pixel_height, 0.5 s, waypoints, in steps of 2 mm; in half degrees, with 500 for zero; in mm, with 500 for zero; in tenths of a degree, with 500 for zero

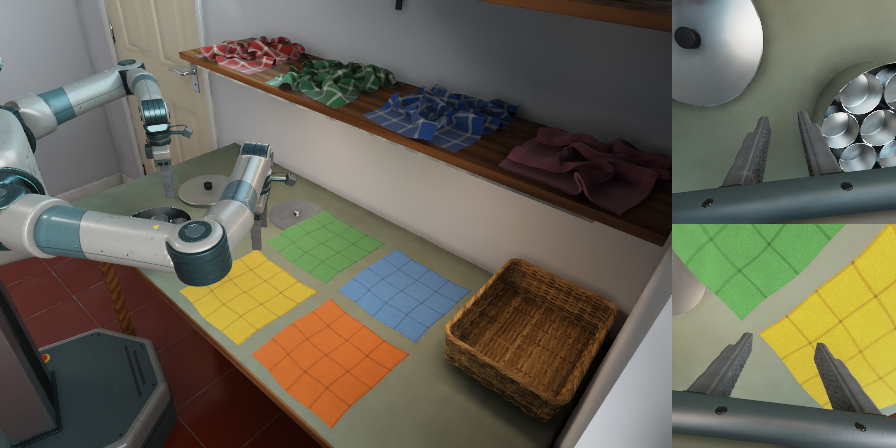R -184 765 1016, -4 99 14, -5 14 -99, 79. L -500 769 1239, 0 100 0, 32 0 -95, 36. Base. Camera 1647, 2 58 81, 100 -4 0

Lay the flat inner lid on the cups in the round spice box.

R277216429484523496484 L187179436500487500510 B500500500
